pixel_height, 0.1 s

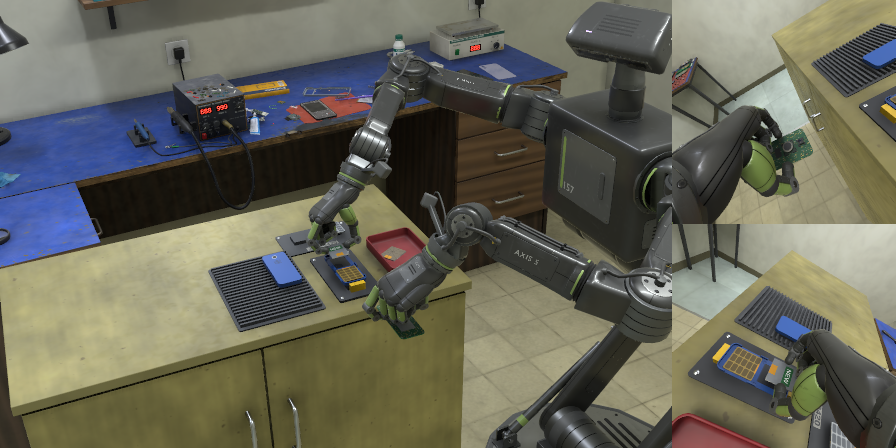R -43 882 1455, 9 97 -21, -92 0 -38, 19, tips 17 23 107, 17 69 108, 6 45 63, -10 42 56, -22 42 51. L 60 861 1200, -8 97 21, 93 0 37, 24, tips 16 -20 107, 17 -73 108, 6 -45 65, -10 -42 57, -22 -41 52. Base. Camera 918, -2 49 87, 100 5 0

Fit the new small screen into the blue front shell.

R339257027500500500485t500507498i501492497m500500500r499500501l501499501 L395315057500500500485t500496499i500505499m500500500r500500500l500500500 B500500500
